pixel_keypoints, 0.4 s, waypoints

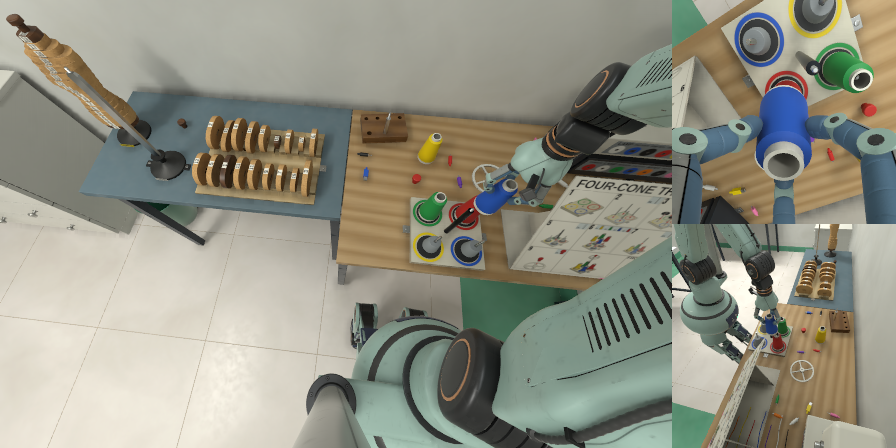R 386 -79 582, 0 36 93, -45 -84 32, 40, tips 0 -28 146, 24 14 146, -24 14 146. Base. Camera 740, 0 -36 -93

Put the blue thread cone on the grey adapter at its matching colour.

R710469465676517475662492468t500510497i488493495m513493495 B500500500
